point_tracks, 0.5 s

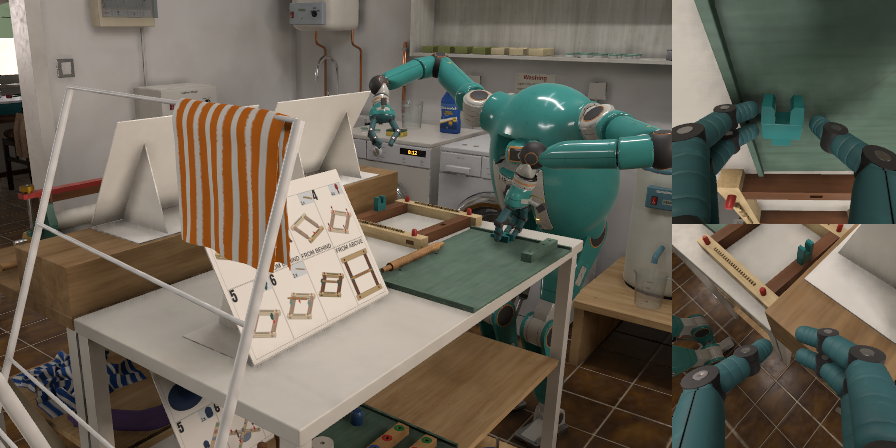R 165 -276 2267, 6 91 -42, -100 2 -9, 20, tips 0 -19 145, 12 18 146, -12 18 146. L 463 26 1838, -20 86 47, -71 20 -67, 46, tips 0 32 145, 12 -31 146, -12 -31 147. Base. Camera 577, 0 -96 -29
0: (380.9, 111.6, 2.317)
1: (389.9, 141.3, 2.269)
2: (378.1, 141.4, 2.265)
3: (0.000, -0.019, 0.145)
4: (0.012, 0.018, 0.146)
5: (-0.012, 0.018, 0.146)
10: (518.4, 193.7, 1.782)
11: (497.4, 234.9, 1.816)
12: (510.5, 229.9, 1.860)
13: (0.000, 0.032, 0.145)
14: (0.012, -0.031, 0.146)
15: (-0.012, -0.031, 0.147)
base: (0.000, 0.000, 0.000)

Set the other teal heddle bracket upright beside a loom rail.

0: (380.9, 111.7, 2.317)
1: (389.9, 141.4, 2.269)
2: (378.1, 141.5, 2.265)
10: (518.5, 193.8, 1.782)
11: (500.3, 233.9, 1.825)
12: (507.8, 231.0, 1.851)
13: (0.000, 0.007, 0.139)
14: (0.012, -0.014, 0.143)
15: (-0.012, -0.014, 0.143)
